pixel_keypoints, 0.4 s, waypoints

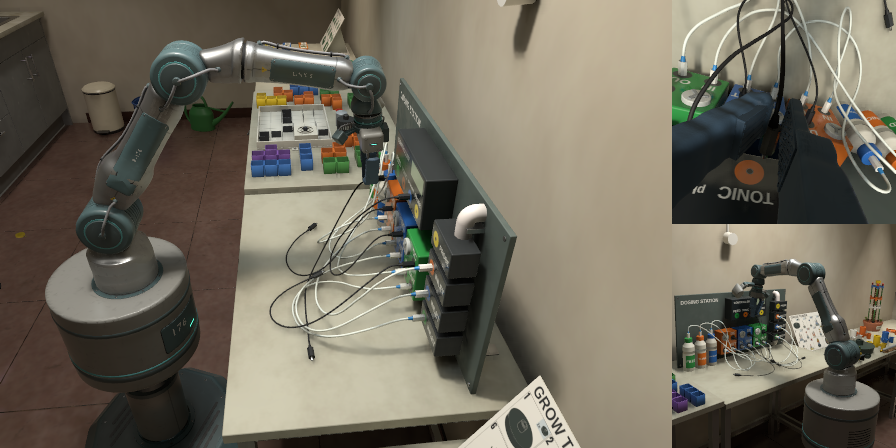R 81 -113 1174, 6 77 64, -13 -63 77, 11. Base. Camera 849, 1 -83 -56

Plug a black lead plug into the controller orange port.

R541373505542441508541435501 B500500500
